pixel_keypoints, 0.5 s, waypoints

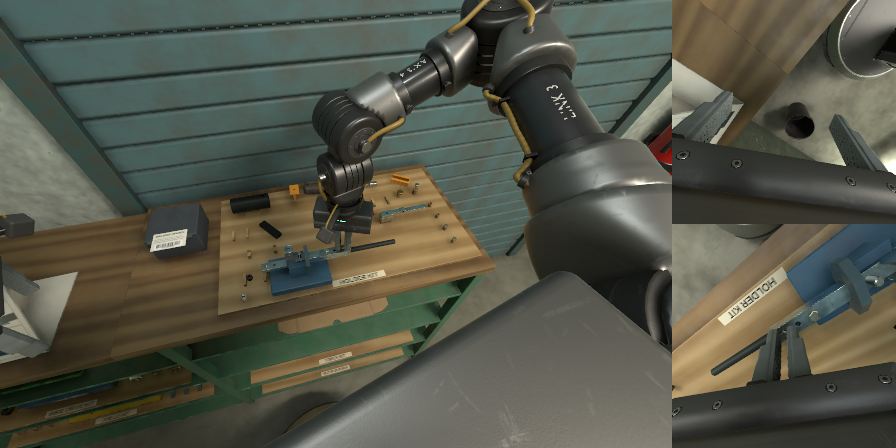R 15 44 610, 0 64 77, -99 -11 10, 9. L -460 137 411, 0 64 77, 64 58 -50, 110. Base. Head -27 50. Camera 594, 0 -64 -76

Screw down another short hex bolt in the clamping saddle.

R507474502507533494504523509 L122576498 B500500500
